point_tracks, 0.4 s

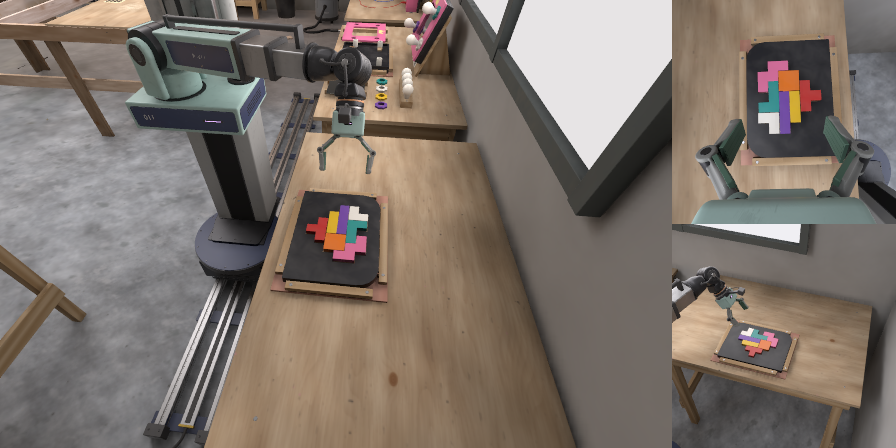R 22 -123 751, -7 97 24, -99 -9 7, 96. Camera 642, 0 -67 -74
0: (348.0, 118.4, 0.722)
1: (368.6, 173.1, 0.746)
2: (320.0, 169.6, 0.755)

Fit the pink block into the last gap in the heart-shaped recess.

0: (348.1, 114.2, 0.729)
1: (368.5, 168.7, 0.754)
2: (320.3, 165.1, 0.763)
